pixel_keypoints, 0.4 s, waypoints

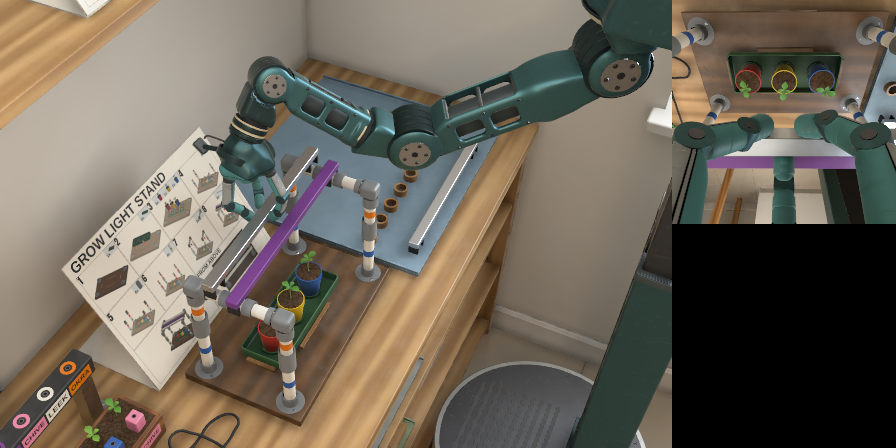R -132 -25 1477, 13 74 66, 82 -45 35, 25, tips 0 -19 151, 16 9 150, -22 13 153. Base. Camera 1327, 0 -70 -71

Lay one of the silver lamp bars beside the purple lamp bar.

R411401504416489506431477503t500503499i496498498m510494496 B500500500
